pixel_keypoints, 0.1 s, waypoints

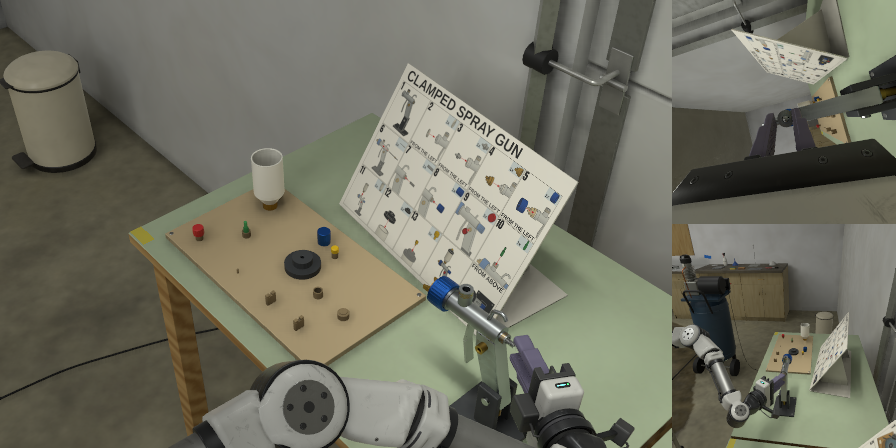R 246 171 1123, -20 -61 77, -3 79 62, 23. Base. Camera 1030, -1 -76 -65

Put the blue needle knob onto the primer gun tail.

R719797481681678488680718488 B500500500
